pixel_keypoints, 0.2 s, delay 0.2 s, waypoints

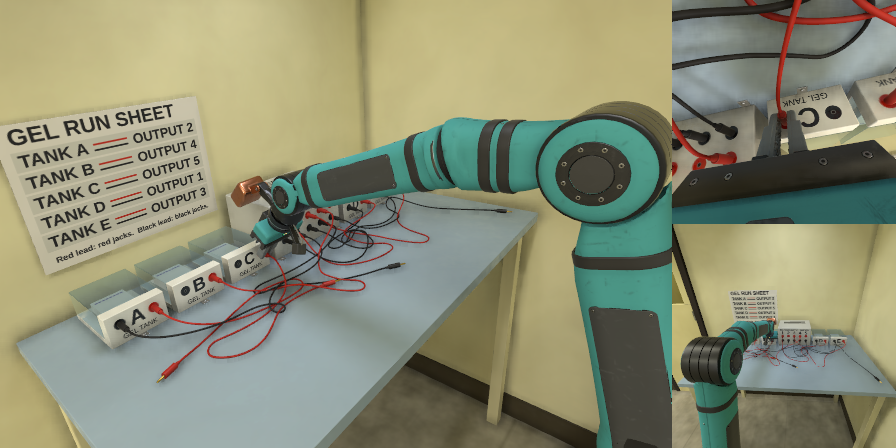R -174 67 1015, -41 60 69, -64 34 -68, 11. Camera 505, -7 -92 -40

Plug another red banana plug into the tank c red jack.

R444496499435534504422545494
